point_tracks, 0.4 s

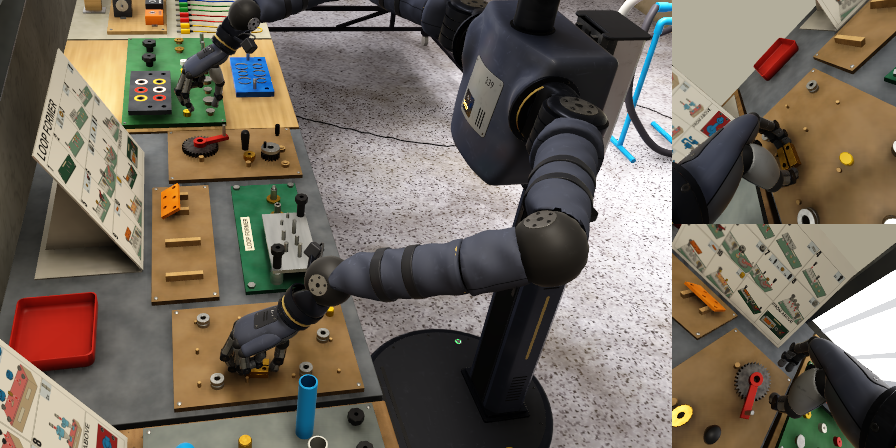R -307 -277 1617, -8 80 60, -93 16 -34, 42, tips 15 18 124, 24 75 125, 6 75 125, -10 40 66, -21 39 60. L -127 226 1135, -7 80 60, 100 3 8, 36, tips 15 -20 125, 24 -71 126, 6 -72 125, -10 -40 66, -21 -39 60. Base. Camera 890, 8 -79 -60
0: (199.6, 53.3, 1.545)
1: (214.7, 101.0, 1.627)
2: (188.1, 103.8, 1.606)
3: (0.015, 0.018, 0.124)
4: (0.024, 0.075, 0.125)
5: (0.006, 0.075, 0.125)
6: (-0.010, 0.040, 0.066)
7: (-0.021, 0.039, 0.060)
10: (256.2, 309.1, 1.063)
11: (273.5, 363.1, 1.137)
12: (238.6, 362.8, 1.133)
13: (0.015, -0.020, 0.125)
14: (0.024, -0.071, 0.126)
15: (0.006, -0.072, 0.125)
16: (-0.010, -0.040, 0.066)
17: (-0.021, -0.039, 0.060)
base: (0.000, 0.000, 0.000)

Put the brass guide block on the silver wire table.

0: (199.6, 53.2, 1.545)
1: (214.6, 101.0, 1.627)
2: (188.1, 103.8, 1.607)
5: (0.006, 0.076, 0.125)
6: (-0.010, 0.041, 0.065)
10: (256.2, 309.1, 1.063)
11: (267.6, 363.1, 1.136)
12: (244.7, 362.8, 1.133)
13: (0.016, -0.035, 0.121)
14: (0.023, -0.062, 0.124)
15: (0.006, -0.064, 0.123)
16: (-0.010, -0.040, 0.063)
17: (-0.021, -0.039, 0.057)
